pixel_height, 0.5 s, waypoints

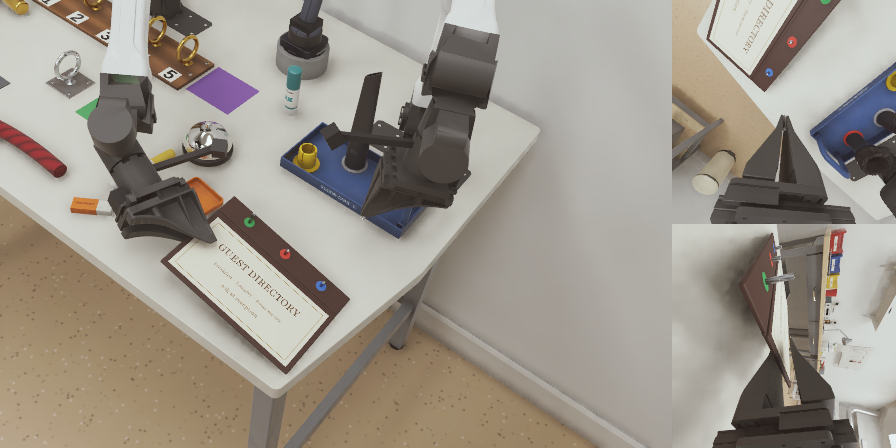R -71 818 656, 59 32 -74, 28 -94 -19, 16. L 145 744 673, -17 98 -10, 5 11 99, 4. Camera 884, 10 75 65, 99 -13 0

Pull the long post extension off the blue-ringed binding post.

R205240057503500502508 L367207139499501501496
